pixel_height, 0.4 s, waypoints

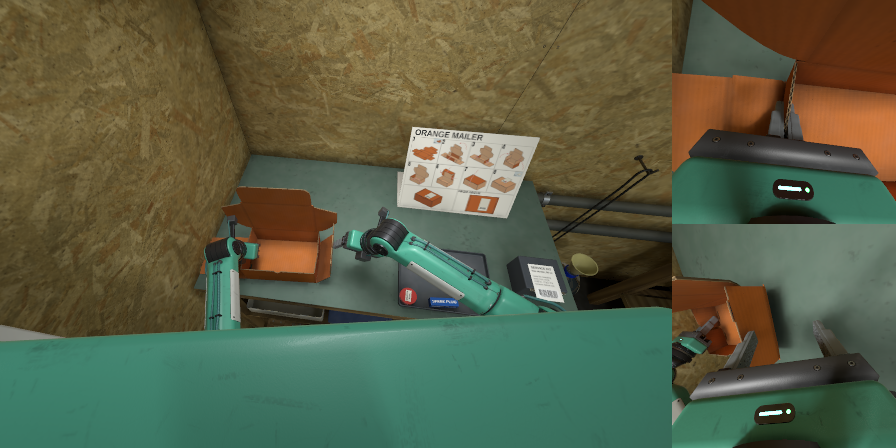R 42 731 372, -41 87 29, 89 44 -7, 83. L -296 827 428, 6 85 52, 99 1 -13, 3. Base. Head -3 58. Camera 852, 0 84 54, 100 0 0

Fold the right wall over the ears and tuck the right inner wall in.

R338247121505502506506 L253248014501501500498 B500500500 E500500
